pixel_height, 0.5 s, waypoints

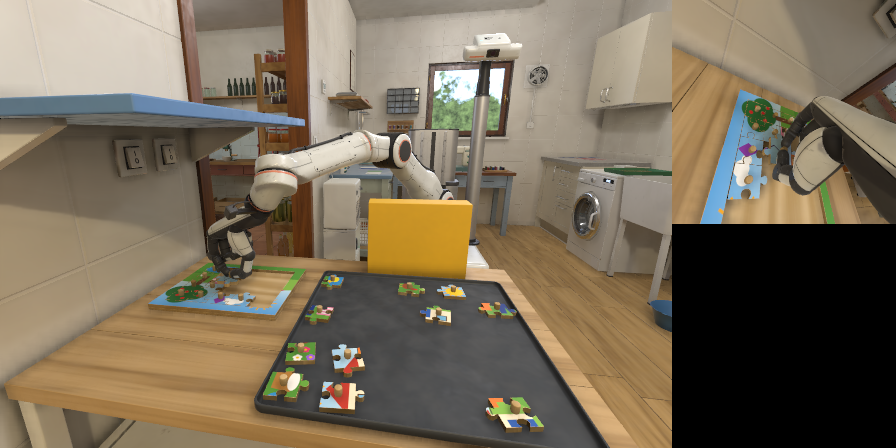R -257 334 747, -3 100 3, -85 -4 52, 0, tips 24 52 154, 26 79 156, 9 64 89, -14 60 80, -31 59 72. Base. Camera 377, 0 26 97, 100 1 0

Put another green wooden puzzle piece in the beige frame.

R230283025499499501500t501506498i501494497m500499501r500500500l501500500 B500500500
